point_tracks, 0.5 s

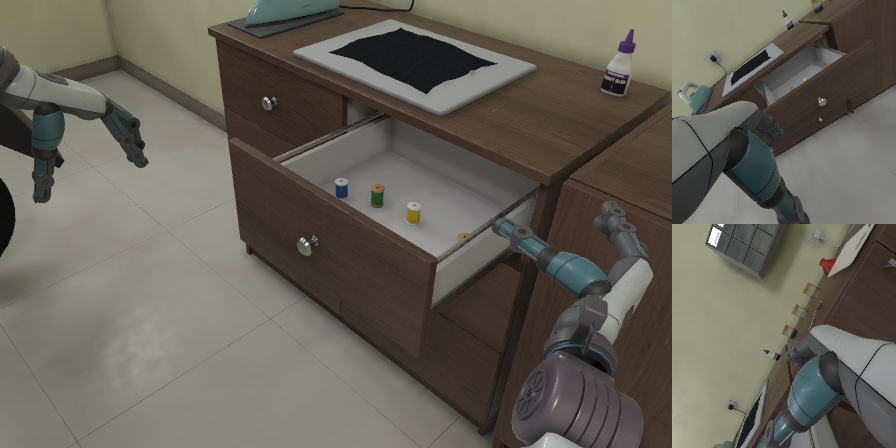R 265 0 689, -26 -65 72, 96 -10 26, 119, tips 21 -14 152, 30 130 154, 6 130 155. L -350 -74 833, 0 80 60, -73 41 -55, 119, tips 21 13 152, 30 -130 154, 6 -130 154. Camera 700, 0 -80 -60
0: (621.7, 297.9, 0.603)
1: (507.3, 229.2, 0.671)
2: (608.4, 217.2, 0.707)
3: (0.021, -0.014, 0.152)
4: (0.030, 0.130, 0.154)
5: (0.006, 0.130, 0.155)
10: (67.4, 93.0, 0.761)
11: (41.6, 189.8, 0.795)
12: (134.9, 154.4, 0.872)
13: (0.021, 0.013, 0.152)
14: (0.030, -0.130, 0.154)
15: (0.006, -0.130, 0.154)

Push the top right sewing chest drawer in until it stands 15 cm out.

10: (79.5, 103.2, 0.767)
11: (59.3, 199.0, 0.808)
12: (148.6, 158.7, 0.879)
